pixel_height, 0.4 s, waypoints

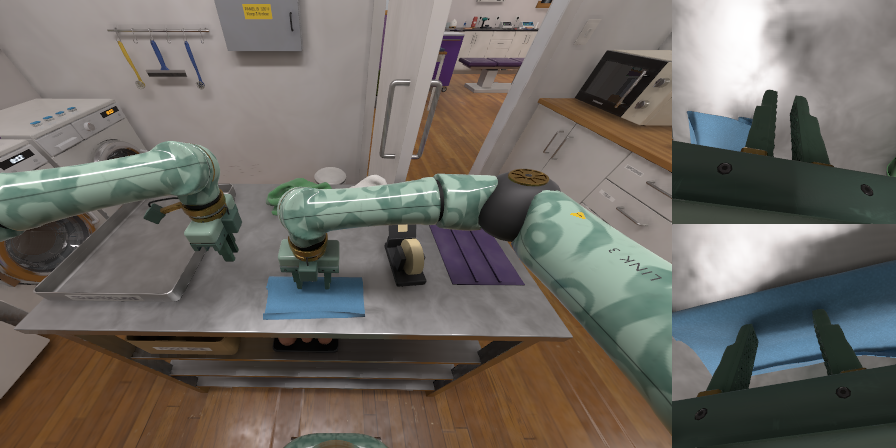R -50 444 259, -1 100 -1, 100 1 -1, 50. L -233 394 305, 0 100 -1, -1 1 100, 14. Base. Head 0 45. Camera 477, 0 71 71, 100 0 0

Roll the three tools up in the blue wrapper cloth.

R312283029501499499500 L230251083501500500500 B500500500 E500500
